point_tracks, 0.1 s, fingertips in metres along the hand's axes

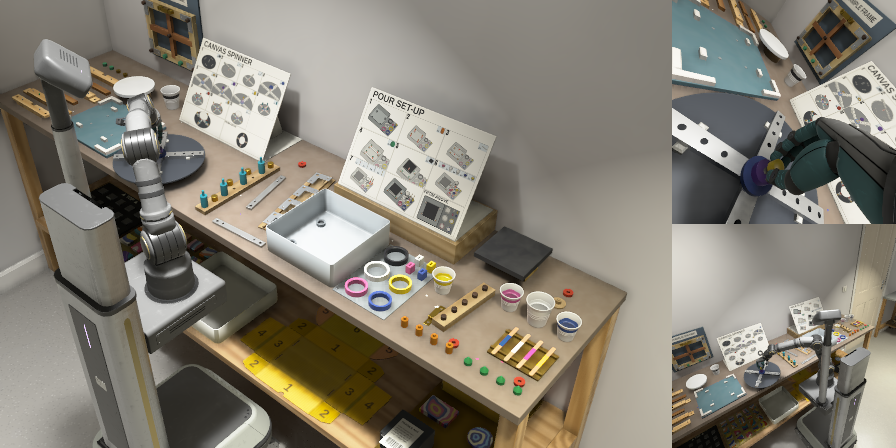R -569 -260 2476, 1 79 61, 12 -61 79, 8, tips 13 28 104, 20 48 105, 6 49 105. Base. Camera 2248, -1 -79 -61
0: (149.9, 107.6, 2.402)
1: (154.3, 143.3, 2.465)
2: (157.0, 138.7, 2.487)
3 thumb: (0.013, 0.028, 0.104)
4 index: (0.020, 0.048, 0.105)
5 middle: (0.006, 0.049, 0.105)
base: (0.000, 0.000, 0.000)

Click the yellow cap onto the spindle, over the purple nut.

0: (150.4, 108.9, 2.405)
1: (155.2, 143.8, 2.471)
2: (157.1, 140.5, 2.486)
3 thumb: (0.013, 0.038, 0.101)
4 index: (0.019, 0.044, 0.104)
5 middle: (0.006, 0.043, 0.103)
